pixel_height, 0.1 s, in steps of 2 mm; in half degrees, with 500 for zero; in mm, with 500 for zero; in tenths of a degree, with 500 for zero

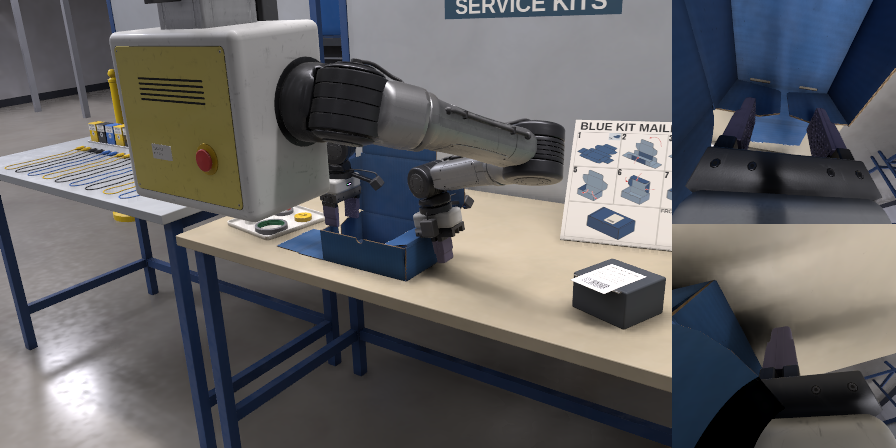R 201 574 1368, 15 98 -12, 76 -20 -62, 0. L -22 529 1547, -1 100 -1, -64 -1 -77, 65. Base. Camera 1416, -2 33 94, 100 7 0

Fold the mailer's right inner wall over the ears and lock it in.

R444262414496500496503 L339220439499500501501
